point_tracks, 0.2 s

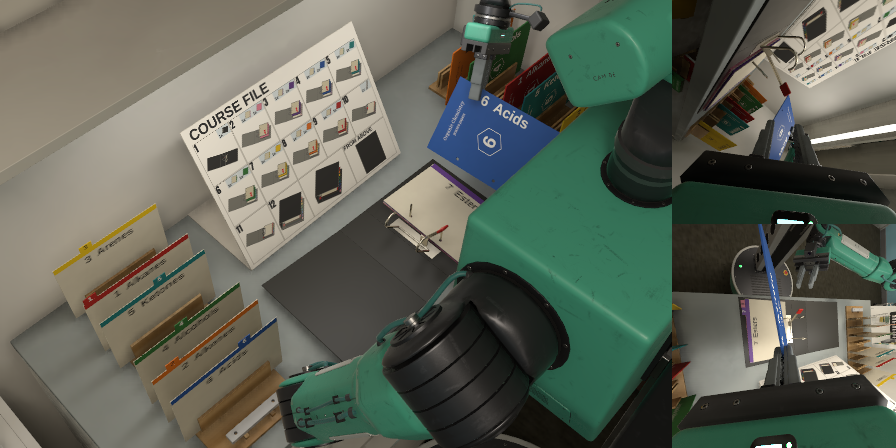R 253 -235 1415, -15 94 32, -55 19 -82, 2. L 246 48 1383, -27 -82 50, -58 -28 -77, 28. Base. Camera 2086, 0 -61 -79
0: (490.2, 24.2, 1.376)
1: (478.4, 91.7, 1.424)
2: (473.4, 92.4, 1.406)
10: (500.4, 310.0, 1.323)
11: (468.8, 246.5, 1.365)
12: (481.0, 253.5, 1.402)
base: (0.000, 0.000, 0.000)

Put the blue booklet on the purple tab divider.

0: (488.1, 42.9, 1.407)
1: (467.5, 107.4, 1.447)
2: (462.2, 106.4, 1.432)
10: (513.6, 311.7, 1.353)
11: (482.2, 247.6, 1.377)
12: (495.0, 250.0, 1.414)
